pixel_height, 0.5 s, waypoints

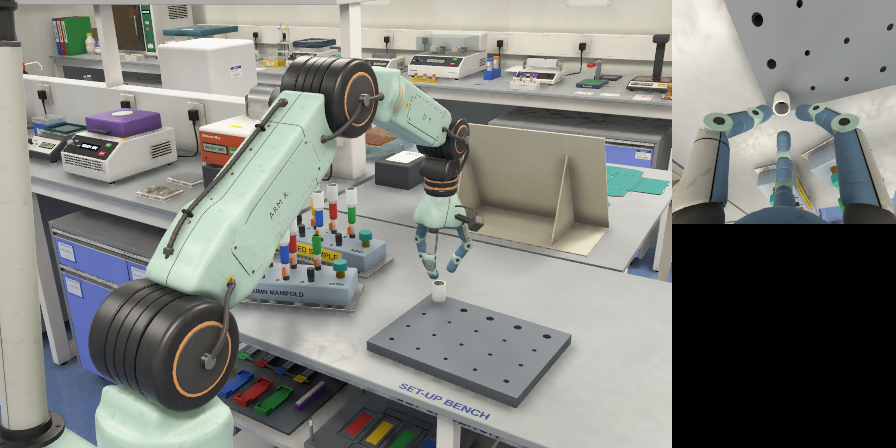R 173 538 1127, -1 100 1, -100 -1 -9, 32, tips 0 -25 146, 21 12 147, -21 12 147. Base. Camera 635, -1 37 93, 100 4 0

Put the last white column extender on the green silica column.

R438291042500500499500t500500500i500500500m500500499
